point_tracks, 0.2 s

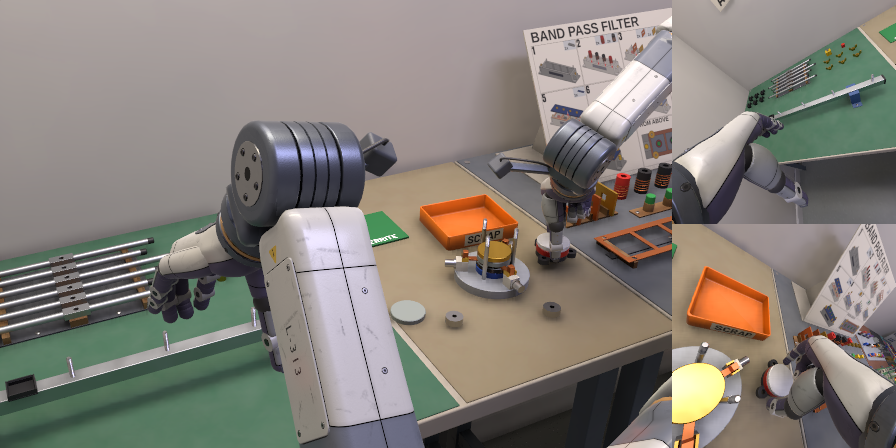R 337 24 1196, 9 87 49, 16 -50 85, 38, tips 15 10 125, 15 84 126, 6 43 71, -10 41 61, -22 40 56. L -89 92 684, 1 86 50, 72 35 -61, 96, tips 15 12 123, 21 -106 124, 4 -106 125, -13 -107 122, -28 -104 102. Base. Camera 665, -1 -86 -50
0: (556.6, 168.7, 1.137)
1: (553.8, 248.4, 1.171)
2: (550.8, 228.8, 1.221)
3: (0.015, 0.010, 0.125)
4: (0.015, 0.084, 0.126)
5: (0.006, 0.043, 0.071)
6: (-0.010, 0.041, 0.061)
7: (-0.022, 0.040, 0.056)
10: (223.9, 209.1, 0.624)
11: (278.2, 356.9, 0.649)
12: (194.8, 300.5, 0.719)
13: (0.015, 0.012, 0.123)
14: (0.021, -0.106, 0.124)
15: (0.004, -0.106, 0.125)
16: (-0.013, -0.107, 0.122)
17: (-0.028, -0.104, 0.102)
base: (0.000, 0.000, 0.000)

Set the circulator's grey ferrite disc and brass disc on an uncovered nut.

0: (551.6, 148.9, 1.116)
1: (551.1, 230.5, 1.150)
2: (548.2, 211.4, 1.200)
5: (0.006, 0.044, 0.074)
6: (-0.010, 0.040, 0.065)
7: (-0.021, 0.040, 0.058)
10: (224.1, 209.1, 0.624)
11: (278.4, 357.0, 0.649)
12: (195.0, 300.5, 0.719)
